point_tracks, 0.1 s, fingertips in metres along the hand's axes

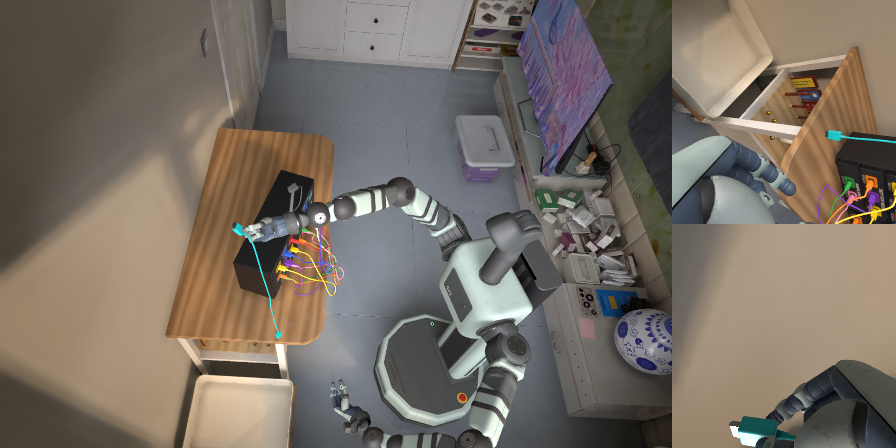R -235 16 1138, -65 13 -75, -69 30 66, 2, tips 11 29 104, 15 48 106, 5 37 53, -9 36 47. L 4 510 1429, -24 -90 36, 56 -44 -70, 15, tips 12 -20 105, 13 -59 106, 6 -37 62, -8 -34 55. Base. Camera 1658, 5 -55 -83
0: (277.5, 223.2, 1.228)
1: (244.4, 228.2, 1.131)
2: (239.6, 230.7, 1.145)
3 thumb: (0.011, 0.029, 0.104)
4 index: (0.015, 0.048, 0.106)
5 middle: (0.005, 0.037, 0.053)
6 ring: (-0.009, 0.036, 0.047)
10: (345.7, 423.8, 1.386)
11: (339.4, 382.6, 1.417)
12: (333.1, 384.7, 1.442)
13 thumb: (0.012, -0.020, 0.105)
14 index: (0.013, -0.059, 0.106)
15 middle: (0.006, -0.037, 0.062)
16 ring: (-0.008, -0.034, 0.055)
base: (0.000, 0.000, 0.000)

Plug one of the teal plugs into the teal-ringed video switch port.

0: (277.5, 223.1, 1.228)
1: (244.3, 228.1, 1.131)
2: (239.8, 230.5, 1.145)
3 thumb: (0.014, 0.042, 0.099)
4 index: (0.015, 0.034, 0.100)
10: (345.7, 423.8, 1.386)
11: (339.4, 382.7, 1.417)
12: (333.1, 384.7, 1.442)
15 middle: (0.006, -0.037, 0.063)
16 ring: (-0.008, -0.034, 0.056)
